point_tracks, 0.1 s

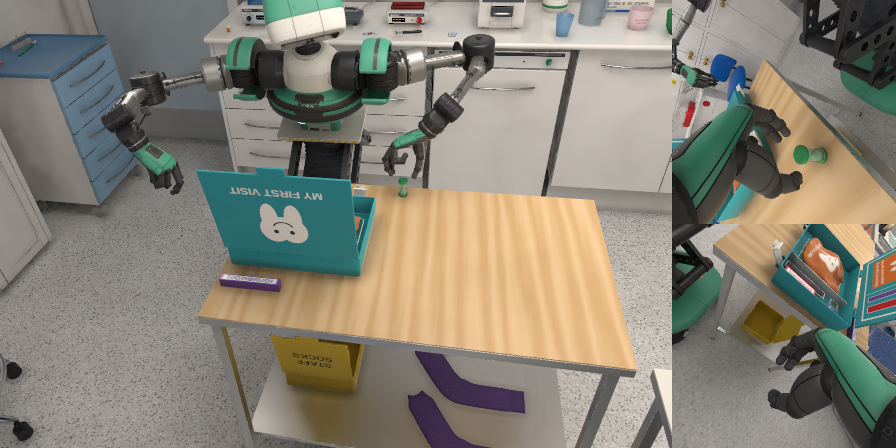R -467 -103 1527, -12 76 64, 96 25 -11, 34, tips 15 23 124, 24 71 125, 7 72 126, -10 40 66, -21 39 60. L 189 -145 1569, -7 94 34, 93 19 -32, 49, tips 15 -15 124, 24 -79 125, 6 -79 125, -10 -40 66, -21 -39 60. Base. Camera 1739, -6 -79 -62
0: (161.0, 148.6, 1.450)
1: (155.4, 183.3, 1.530)
2: (173.7, 187.9, 1.524)
3: (0.015, 0.023, 0.124)
4: (0.024, 0.071, 0.125)
5: (0.007, 0.072, 0.126)
6: (-0.010, 0.040, 0.066)
7: (-0.021, 0.039, 0.060)
10: (407.1, 129.0, 1.528)
11: (414.2, 173.3, 1.558)
12: (390.5, 169.5, 1.580)
13: (0.015, -0.015, 0.124)
14: (0.024, -0.079, 0.125)
15: (0.006, -0.079, 0.125)
16: (-0.010, -0.040, 0.066)
17: (-0.021, -0.039, 0.060)
base: (0.000, 0.000, 0.000)

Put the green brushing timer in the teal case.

0: (161.0, 148.7, 1.450)
1: (155.4, 183.3, 1.530)
2: (173.7, 188.0, 1.524)
4: (0.024, 0.072, 0.125)
7: (-0.021, 0.040, 0.059)
10: (407.9, 133.1, 1.536)
11: (414.1, 176.9, 1.567)
12: (392.2, 173.4, 1.587)
13: (0.015, -0.017, 0.124)
14: (0.024, -0.077, 0.125)
15: (0.006, -0.078, 0.125)
16: (-0.010, -0.040, 0.065)
17: (-0.021, -0.039, 0.059)
